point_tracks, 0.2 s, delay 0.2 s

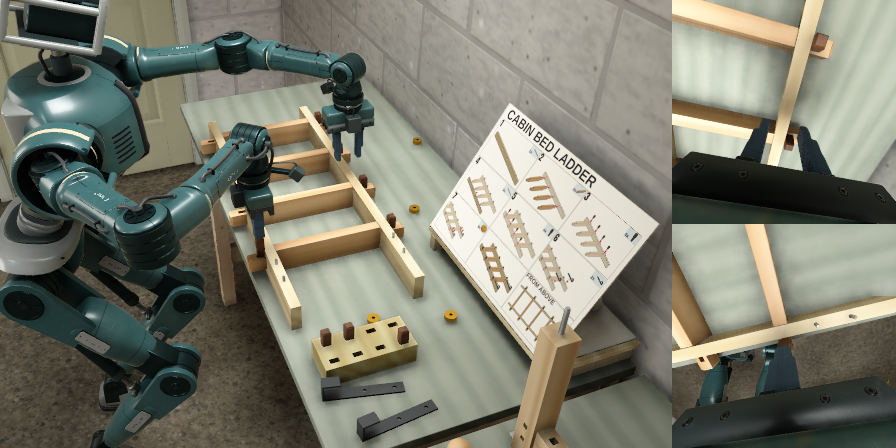R -155 15 1402, 1 80 61, 33 57 -75, 0. L 27 -165 1629, 1 80 60, 94 -21 27, 39. Base. Camera 964, 0 -80 -60
0: (252.7, 180.5, 1.330)
1: (256.6, 227.5, 1.410)
2: (259.0, 233.2, 1.395)
10: (347.0, 105.8, 1.557)
11: (358.5, 149.8, 1.637)
12: (334.8, 154.4, 1.622)
base: (0.000, 0.000, 0.000)

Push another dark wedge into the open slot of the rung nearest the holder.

0: (254.4, 198.0, 1.353)
1: (257.4, 243.2, 1.433)
2: (259.8, 249.1, 1.418)
10: (347.6, 106.3, 1.557)
11: (359.0, 150.3, 1.638)
12: (335.3, 154.8, 1.622)
